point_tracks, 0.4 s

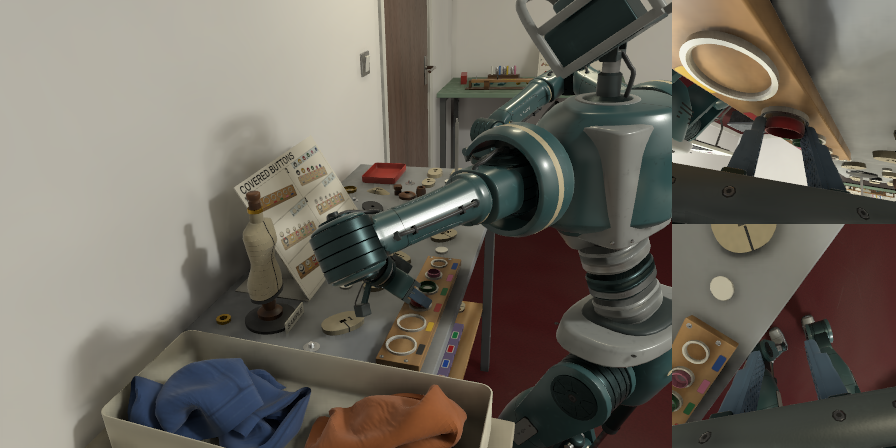R 358 -18 1353, 7 91 40, 88 -24 40, 43. L 171 152 1166, 65 46 60, -52 -31 80, 37. Base. Camera 661, -8 -91 -40
0: (484.9, 168.6, 1.305)
1: (472.9, 218.9, 1.341)
2: (493.0, 212.7, 1.366)
10: (382.6, 272.5, 1.094)
11: (408.7, 290.6, 1.188)
12: (426.0, 301.8, 1.143)
base: (0.000, 0.000, 0.000)

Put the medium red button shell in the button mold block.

0: (484.8, 168.7, 1.305)
1: (472.8, 219.0, 1.341)
2: (493.0, 212.8, 1.366)
10: (382.9, 273.4, 1.095)
11: (406.8, 290.4, 1.196)
12: (428.6, 304.4, 1.138)
